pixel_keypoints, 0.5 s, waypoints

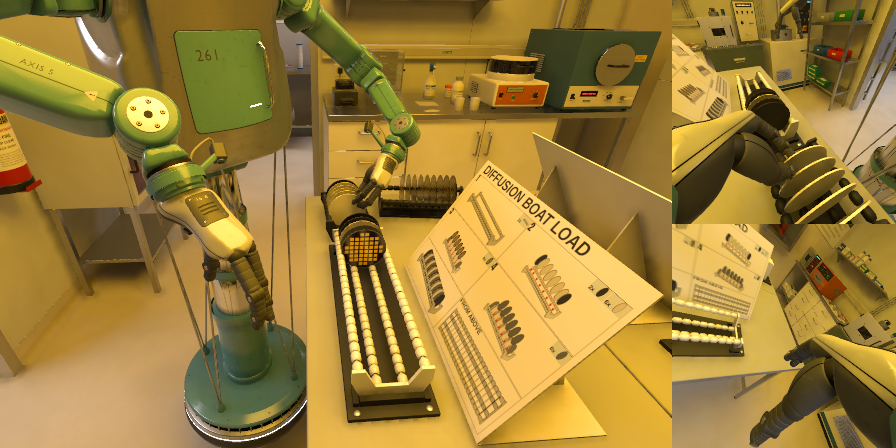R -129 88 459, -1 87 50, 75 33 -57, 96, tips 15 -12 123, 21 106 124, 4 106 125. L 56 -65 950, -60 65 46, -2 -59 81, 6, tips 15 -36 124, 21 -57 125, 4 -58 125. Base. Camera 517, 1 -87 -50

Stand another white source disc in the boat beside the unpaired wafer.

R385476500 L550412500520459497521465504t500493501i500506500m500506500 B500500500
